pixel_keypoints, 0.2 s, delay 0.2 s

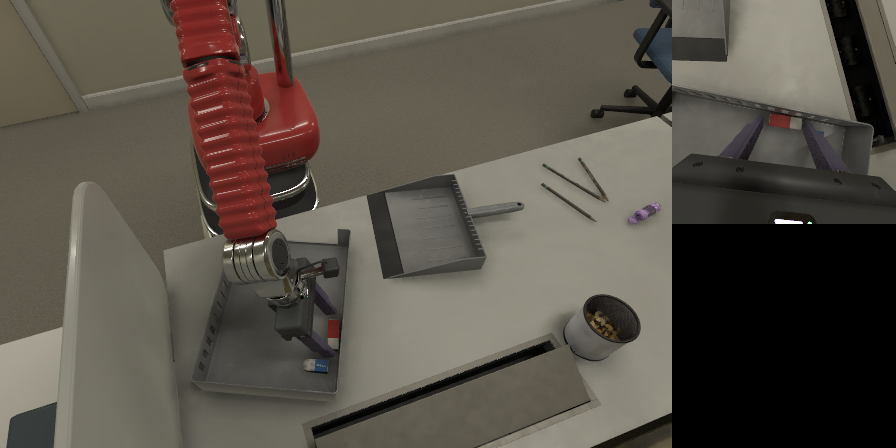R -15 206 807, 36 58 73, -3 79 -61, 75. Camera 791, -2 -61 -79

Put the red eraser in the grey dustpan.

R466619505493625504491694504
